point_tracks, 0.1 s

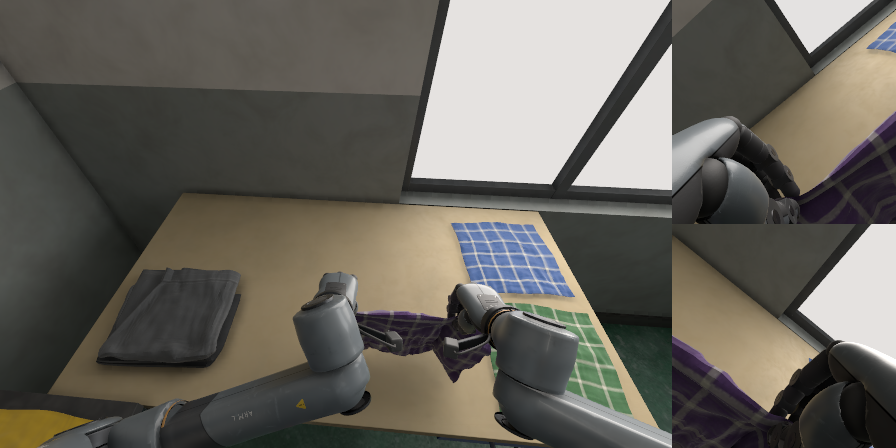R 231 184 576, 1 62 78, 9 -78 62, 0, tips 18 42 122, 24 58 124, 6 58 124, -13 53 121. L 16 169 589, 1 62 78, -9 78 -62, 0, tips 18 -43 121, 25 -58 124, 6 -59 124, -13 -54 121. Base. Head 5 45. Camera 1502, 0 -70 -72
0: (479.3, 291.8, 0.482)
1: (457.1, 324.8, 0.570)
2: (455.4, 314.5, 0.582)
3: (0.018, 0.042, 0.122)
4: (0.024, 0.058, 0.124)
5: (0.006, 0.058, 0.124)
6: (-0.013, 0.053, 0.121)
10: (344.4, 280.6, 0.495)
11: (343.0, 314.5, 0.583)
12: (343.7, 304.7, 0.595)
13: (0.018, -0.043, 0.121)
14: (0.025, -0.058, 0.124)
15: (0.006, -0.059, 0.124)
16: (-0.013, -0.054, 0.121)
base: (0.000, 0.000, 0.000)
head: (0.086, 0.785)

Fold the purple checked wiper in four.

0: (476.7, 293.3, 0.489)
1: (455.3, 326.3, 0.576)
2: (453.7, 316.2, 0.588)
3: (0.021, 0.064, 0.112)
4: (0.023, 0.043, 0.118)
5: (0.006, 0.051, 0.121)
6: (-0.013, 0.052, 0.121)
10: (343.6, 282.6, 0.502)
11: (342.3, 315.8, 0.590)
12: (343.1, 306.1, 0.602)
13: (0.020, -0.063, 0.112)
14: (0.024, -0.043, 0.118)
15: (0.006, -0.053, 0.121)
head: (0.088, 0.785)
